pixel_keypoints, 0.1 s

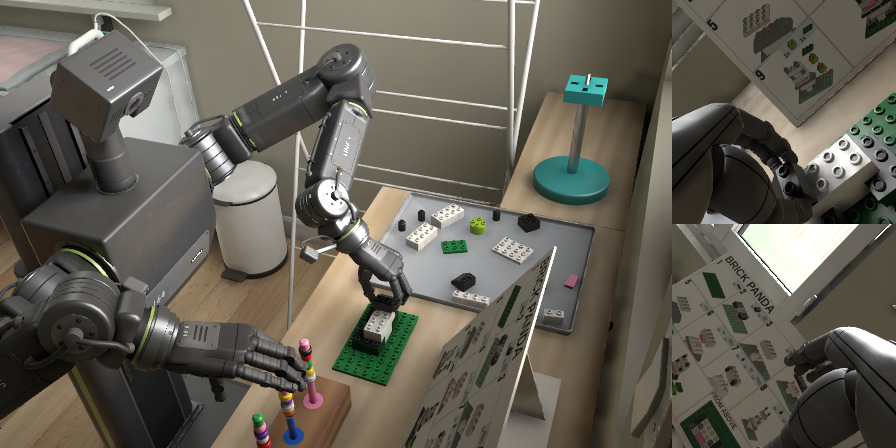R -84 172 717, 42 71 57, 91 -34 -24, 81, tips 13 -10 103, 18 89 104, 3 90 105, -11 90 102, -24 88 86. L 82 130 1111, 14 80 58, -89 -16 43, 27, tips 12 -19 105, 20 -58 105, 5 -58 105, -8 -36 47, -18 -35 43. Base. Camera 854, -8 -79 -61

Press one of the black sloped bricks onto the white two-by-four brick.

R366629500383752500465713500 L540533502539613499556618505t503474491i499512496m500512496r500500500l501501501 B500500500
